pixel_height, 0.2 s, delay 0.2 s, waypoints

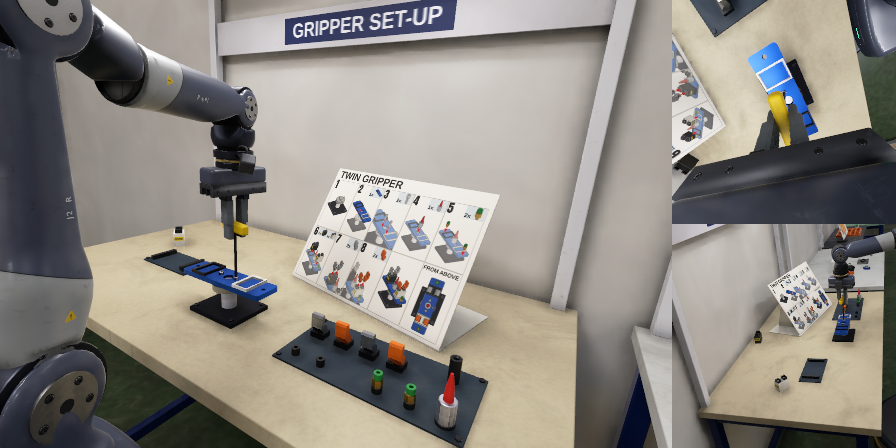R -181 203 670, 0 100 0, -69 0 -73, 15. Base. Camera 373, 1 26 97, 100 -5 0

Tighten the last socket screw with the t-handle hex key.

R234231170501548500485 B500500500
